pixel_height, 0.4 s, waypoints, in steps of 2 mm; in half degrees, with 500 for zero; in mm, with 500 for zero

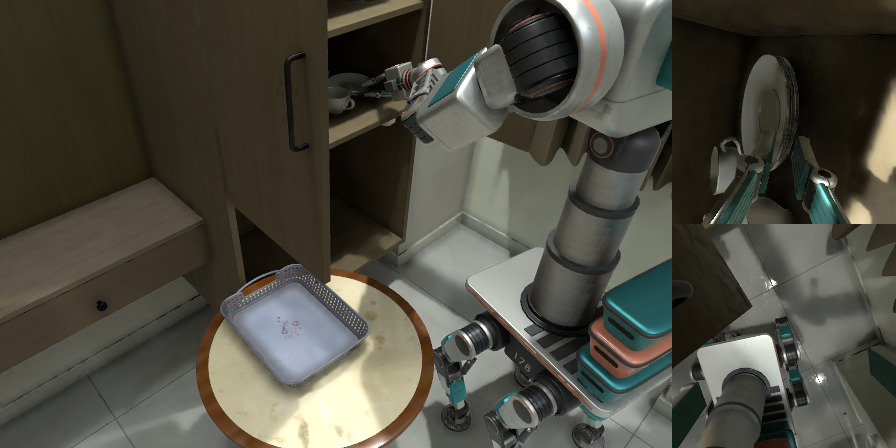R 632 478 1287, 0 100 0, 88 0 48, 144. L 103 704 1555, -61 44 66, 30 90 -32, 18. Camera 1588, 0 63 78, 100 0 0

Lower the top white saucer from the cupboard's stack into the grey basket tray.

R587048555500500500501 L368086447500500500500
